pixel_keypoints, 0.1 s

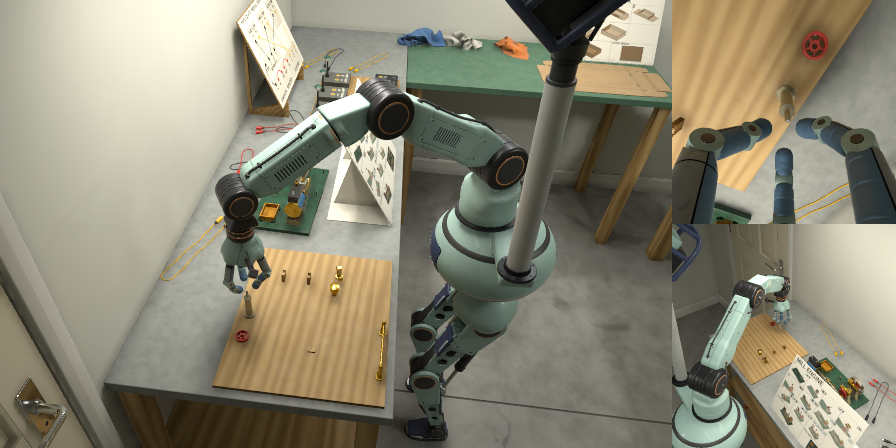R -209 136 1205, -4 76 65, -99 -11 7, 26, tips 0 -21 147, 18 11 146, -18 10 146. Base. Camera 1853, 3 -76 -65

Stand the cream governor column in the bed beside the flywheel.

R406536493422594492399591493t500499500i500500500m500500500 B500500500
